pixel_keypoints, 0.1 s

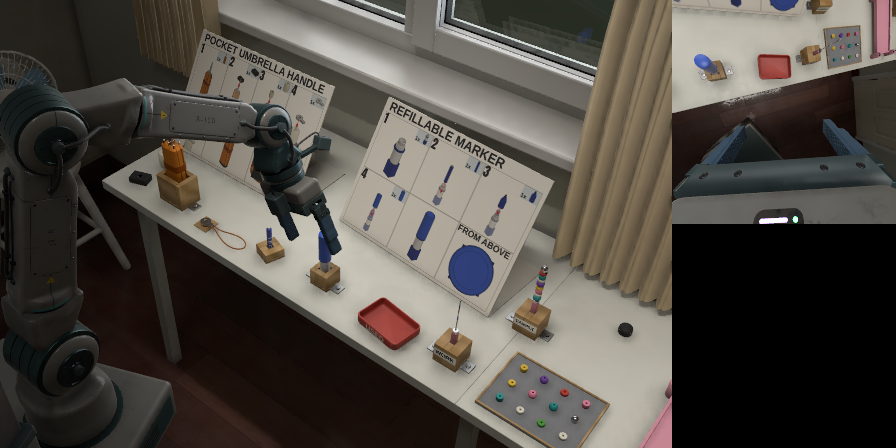R -41 26 1373, 33 82 47, 63 18 -76, 110. Camera 1887, 0 -76 -65

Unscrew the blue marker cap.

R460432513468496518489545510
